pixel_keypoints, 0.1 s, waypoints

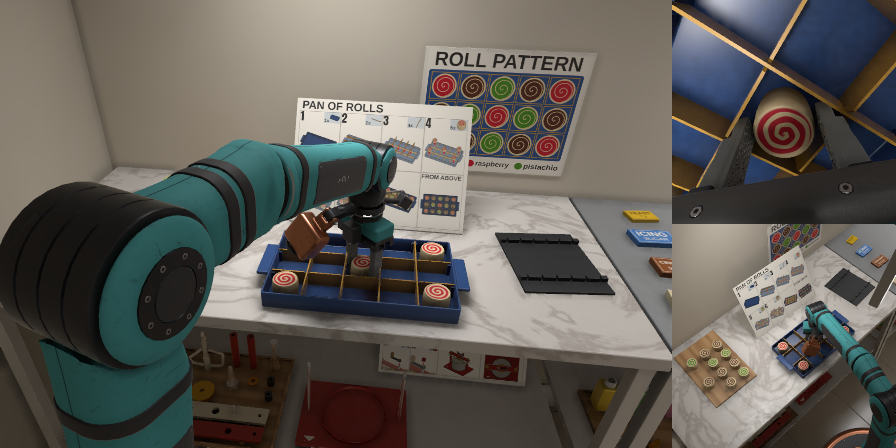R 55 86 951, -2 85 52, 63 41 -66, 55. Base. Camera 599, 2 -85 -52

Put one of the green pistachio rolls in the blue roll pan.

R519435484505505485529529484 B500500500
